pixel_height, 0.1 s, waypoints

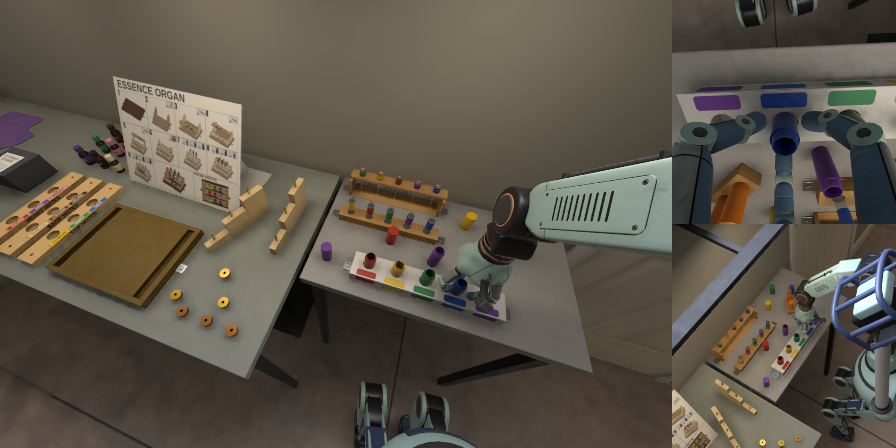R 276 533 221, 0 100 -1, -63 0 78, 39, tips 0 -28 146, 24 14 146, -24 14 146. Base. Camera 592, 0 81 59, 100 0 0

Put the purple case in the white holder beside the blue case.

R463281079501499500501t500500500i501500500m501500500 B500500500
